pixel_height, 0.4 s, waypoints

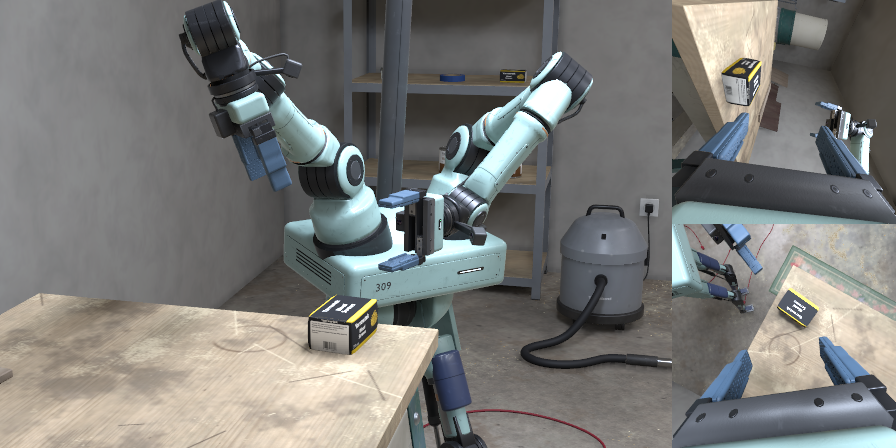R -101 285 1407, 32 94 10, 39 -4 -92, 94. L 83 410 1532, -64 0 -77, 0 -100 0, 94. Camera 535, 0 25 97, 100 1 0

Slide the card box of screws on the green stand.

done
